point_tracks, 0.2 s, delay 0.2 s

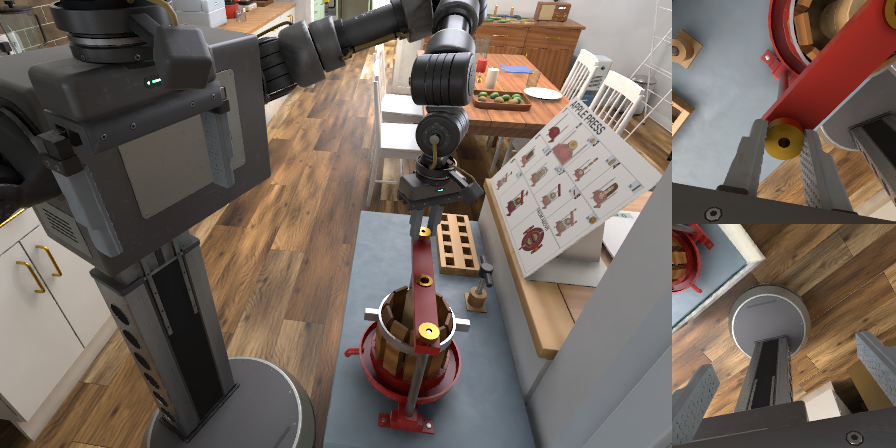R -142 -19 333, -1 80 60, -53 50 -68, 110. L 170 13 753, -2 80 60, -94 19 -28, 27. Base. Camera 1502, 1 -80 -60
0: (127.1, 52.9, 0.262)
1: (224.9, 170.3, 0.378)
2: (98.5, 241.1, 0.289)
10: (432.5, 175.8, 0.681)
11: (411.7, 232.2, 0.746)
12: (432.8, 227.5, 0.759)
base: (0.000, 0.000, 0.000)

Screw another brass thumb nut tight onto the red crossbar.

0: (127.9, 53.1, 0.262)
1: (225.5, 170.5, 0.378)
2: (99.2, 241.3, 0.289)
10: (431.7, 176.9, 0.683)
11: (416.8, 228.9, 0.759)
12: (426.4, 232.4, 0.750)
